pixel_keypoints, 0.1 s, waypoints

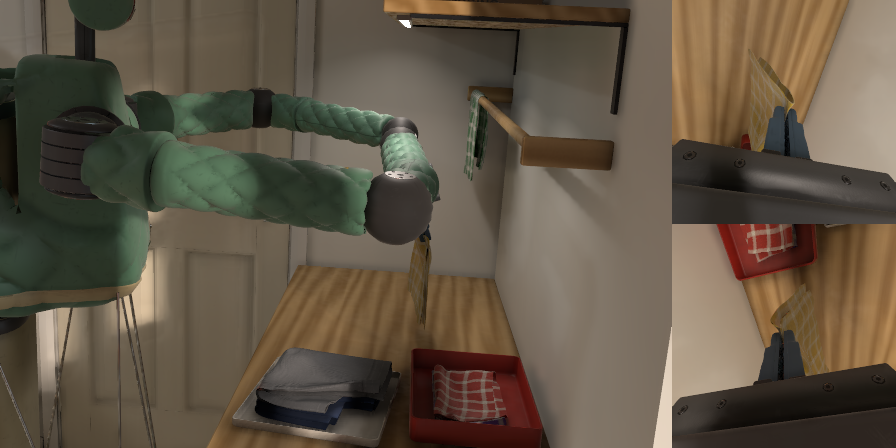R 199 26 1788, 29 94 20, -95 26 14, 3. L 215 -21 1981, 28 94 19, 96 -25 -15, 2. Base. Camera 1529, 5 -97 -23

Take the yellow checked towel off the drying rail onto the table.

R573440500594514500581518500 L571418500587484500581487500 B500500501
